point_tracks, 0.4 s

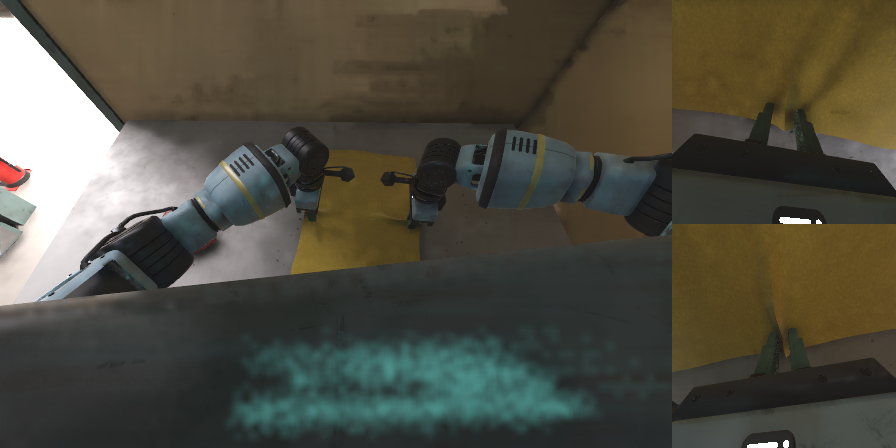R 193 -8 655, 1 49 87, 12 -87 48, 15. L -58 -34 670, 0 49 87, -12 86 -49, 30. Base. Camera 1380, 0 -50 -87
0: (424.7, 191.6, 0.551)
1: (411.1, 225.6, 0.647)
2: (410.8, 213.9, 0.664)
10: (308.3, 180.4, 0.566)
11: (310.9, 218.1, 0.658)
12: (314.0, 202.0, 0.682)
base: (0.000, 0.000, 0.000)

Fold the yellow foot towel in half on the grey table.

0: (424.8, 192.4, 0.553)
1: (411.2, 224.2, 0.653)
2: (411.0, 216.4, 0.664)
10: (308.3, 181.0, 0.569)
11: (311.6, 215.3, 0.666)
12: (313.4, 205.8, 0.680)
